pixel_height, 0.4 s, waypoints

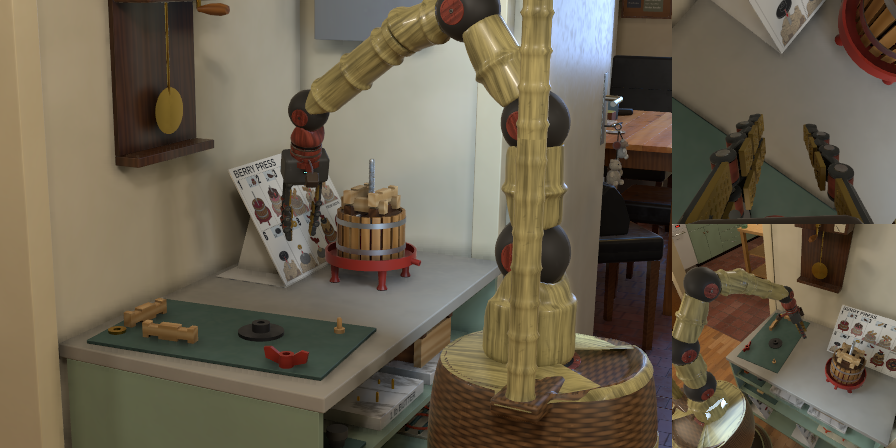R -74 530 2154, -8 94 34, 97 -1 25, 40. Base. Camera 715, 0 24 97, 100 0 0

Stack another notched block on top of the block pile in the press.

R257255144500449501500 B500500500
